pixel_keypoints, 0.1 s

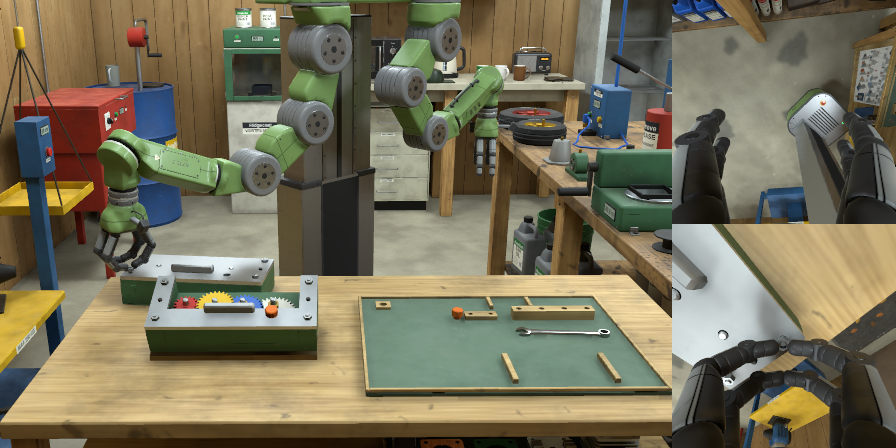R -446 91 1550, -9 92 38, -70 22 -68, 7, tips 19 -12 131, 18 11 130, -18 6 130, -18 -6 130. L 447 -175 2218, 0 95 31, -11 31 -94, 126, tips 18 74 147, 18 -74 147, -18 -74 147, -18 74 147. Base. Camera 1498, 0 -95 -31

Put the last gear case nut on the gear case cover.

R289486501299562499290564507t500509495i501487494m500488493r500512493 L648354500648421500644404500 B500500500
